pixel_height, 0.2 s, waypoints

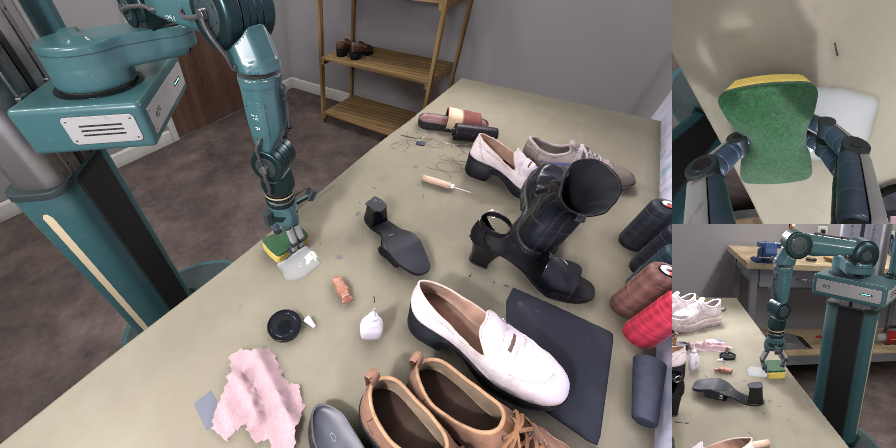R -117 543 496, 0 100 -1, 71 0 -71, 38, tips 0 -32 123, 10 21 124, -10 21 124. Camera 563, 0 70 72, 100 1 0

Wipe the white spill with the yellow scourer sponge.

R294248020500500500485t500508499i500495499m500495499
